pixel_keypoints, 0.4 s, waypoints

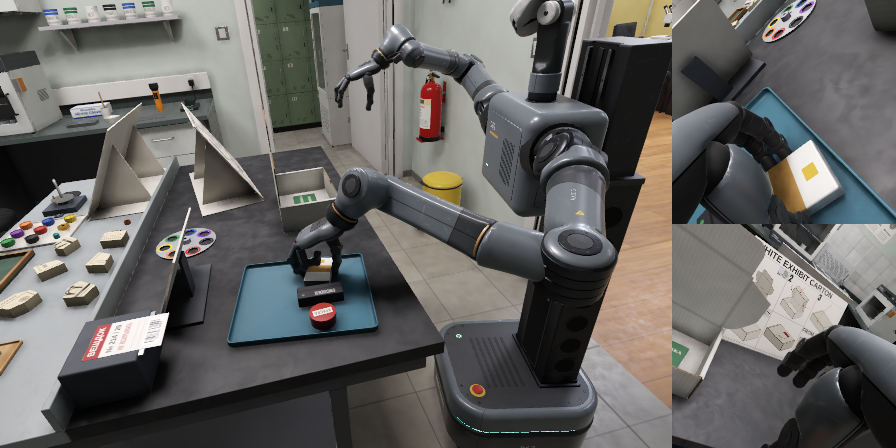R 58 -377 1191, -12 87 48, -99 -11 -4, 73, tips 17 2 124, 28 91 125, 6 92 125, -17 92 121. L -38 95 823, 7 87 48, 99 -1 -12, 49, tips 17 -13 124, 26 -78 125, 6 -78 124, -13 -40 62. Base. Camera 500, -8 -87 -48

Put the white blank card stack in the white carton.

R523259500531323500505317500t500500500i500500500m500500500r500500500 L475481491493556492468556490t501486498i499508499m500508499r500500496 B500500500
